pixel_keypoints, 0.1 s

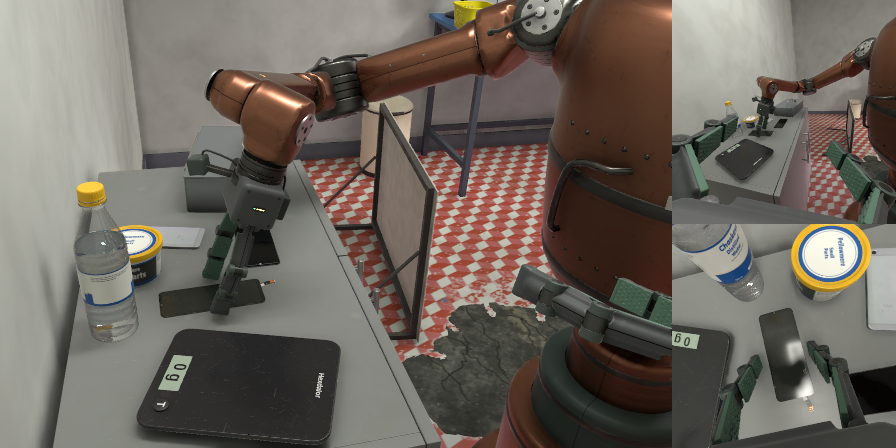R -172 87 907, -38 85 36, -30 -48 82, 79. L 207 53 545, -53 -34 78, 79 12 60, 138. Camera 1356, 4 -87 -50

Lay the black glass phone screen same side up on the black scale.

R408489503387624504377566503 L863689500
